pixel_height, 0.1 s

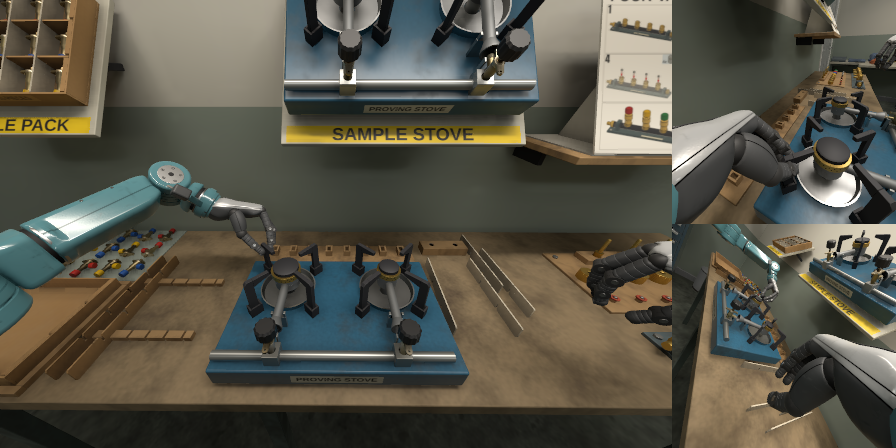R 385 256 196, -19 97 17, -72 -26 65, 22, tips 15 28 124, 21 65 125, 4 66 126. L -157 312 392, 45 77 -44, -70 1 -71, 4, tips 15 -35 124, 21 -54 126, 4 -55 125. Base. Head 0 33. Camera 437, 0 54 84, 100 0 0

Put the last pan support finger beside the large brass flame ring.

R620304181500500500501i500500500m500500500 L264245127500500500496t500498500i500501500m500501500 B500500500 E499500
